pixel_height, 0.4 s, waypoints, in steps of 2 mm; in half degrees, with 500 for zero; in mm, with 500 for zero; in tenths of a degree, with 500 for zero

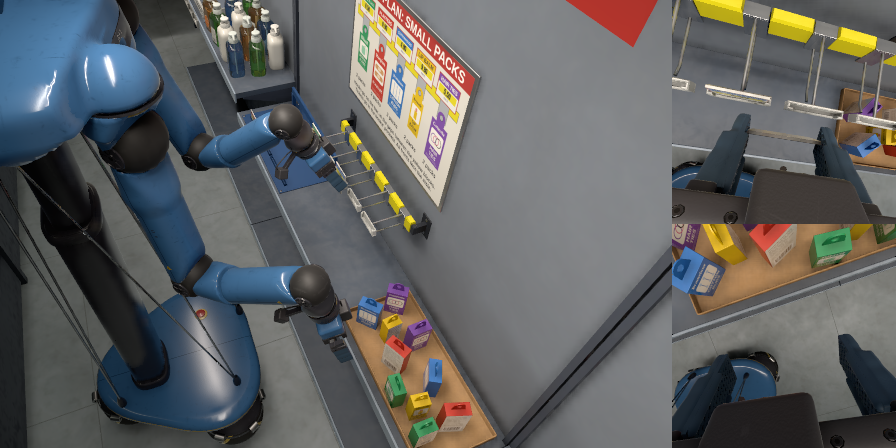R 50 1001 543, 28 96 7, 25 0 -97, 94. L 36 893 920, 51 85 13, 39 -10 -91, 59. Base. Camera 1988, 3 76 65, 100 -4 0

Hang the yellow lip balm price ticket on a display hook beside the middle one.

R338334494 L350183550499501499491 B500500500
